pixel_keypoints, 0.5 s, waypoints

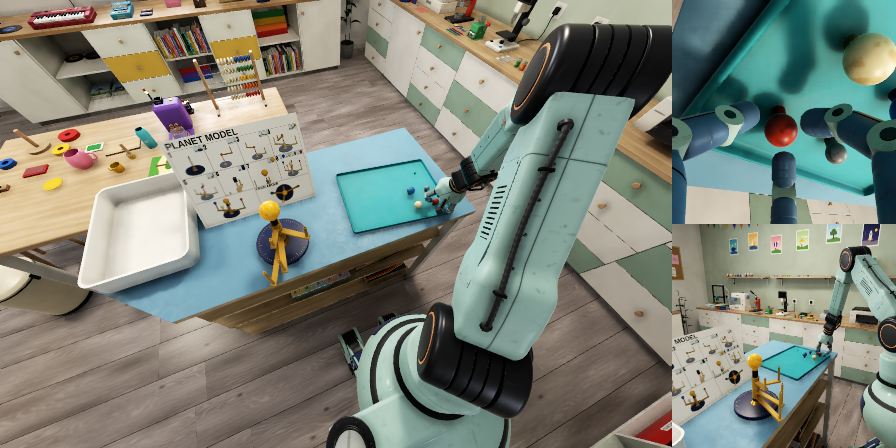R 375 -88 837, -1 22 98, -44 -88 19, 34, tips 0 -27 147, 17 11 144, -23 13 147. Base. Camera 705, 0 -52 -85

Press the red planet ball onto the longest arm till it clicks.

R614446507602475505594454507t500501500i506502503m501500500 B500500500
